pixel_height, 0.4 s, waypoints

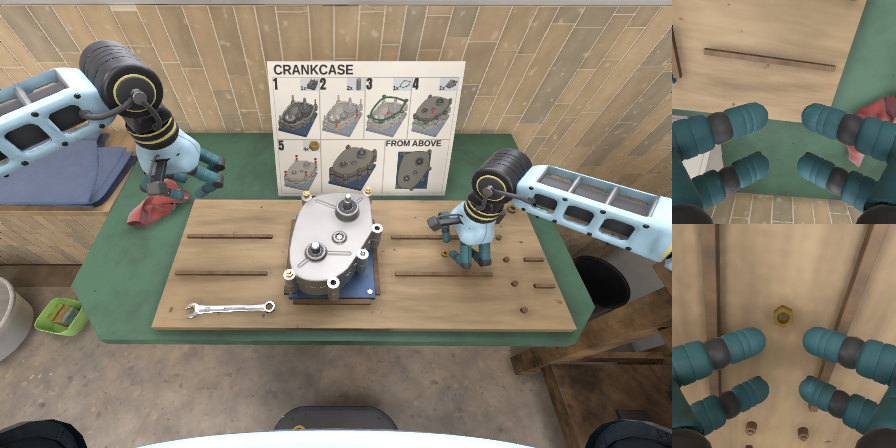R 255 570 330, 0 100 -1, -17 1 99, 20, tips 19 -18 109, 19 18 109, -19 17 109, -19 -18 109. L -254 423 365, -1 100 8, -99 0 -12, 18, tips 19 17 109, 19 -17 109, -19 -17 109, -19 17 109. Base. Head 0 55. Camera 605, 0 82 57, 100 0 0

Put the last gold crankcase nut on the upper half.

R453250026500501500499t500500500i500500500m500500500r500500500 L203189181500500500499i500500500m500500500r500500500 B500500500 E500500
